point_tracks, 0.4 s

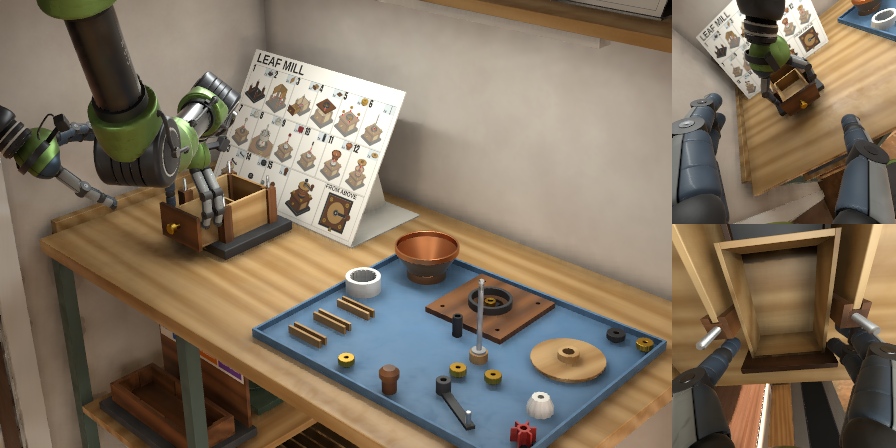R -266 -26 1904, -3 92 38, 72 29 -64, 100, tips 0 -58 145, 12 63 146, -12 57 147. L -399 -98 1755, 70 15 70, 30 82 -48, 126, tips 0 75 145, 12 -74 147, -12 -74 147. Base. Camera 880, -3 -90 -44
0: (187.7, 146.6, 1.858)
1: (169.3, 200.0, 1.943)
2: (210.7, 218.3, 1.866)
3: (0.000, -0.058, 0.145)
4: (0.012, 0.063, 0.146)
5: (-0.012, 0.057, 0.147)
10: (34.9, 151.1, 1.671)
11: (107.5, 200.4, 1.720)
12: (90.5, 131.3, 1.790)
13: (0.000, 0.075, 0.145)
14: (0.012, -0.074, 0.147)
15: (-0.012, -0.074, 0.147)
base: (0.000, 0.000, 0.000)

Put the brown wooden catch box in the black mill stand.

0: (174.4, 115.9, 1.816)
1: (161.9, 172.8, 1.896)
2: (193.7, 187.7, 1.831)
3: (0.000, -0.048, 0.146)
4: (0.012, 0.046, 0.147)
5: (-0.012, 0.045, 0.147)
10: (34.9, 151.0, 1.671)
11: (107.5, 200.3, 1.720)
12: (90.5, 131.2, 1.790)
